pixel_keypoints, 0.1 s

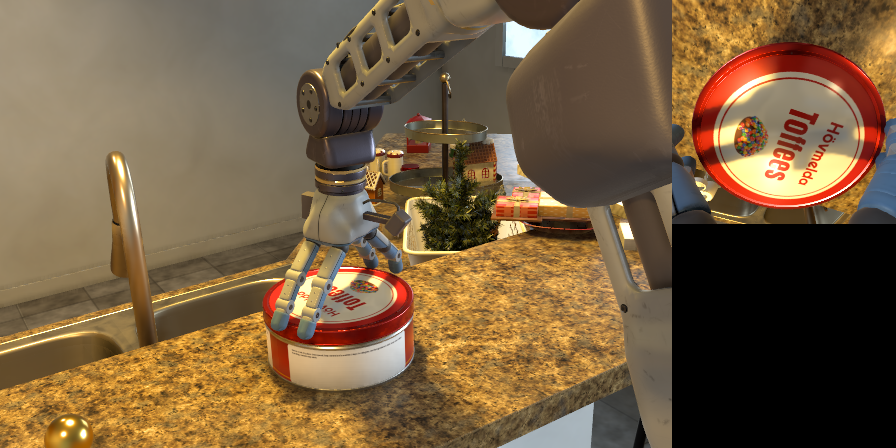R 7 97 932, 1 93 36, -55 30 -78, 126, tips 19 -100 127, 18 102 129, -18 102 129, -18 -101 130. Camera 477, -5 -94 -34

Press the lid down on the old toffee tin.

R504480500535584501471652501t500499499i500499501m500500500r500498499
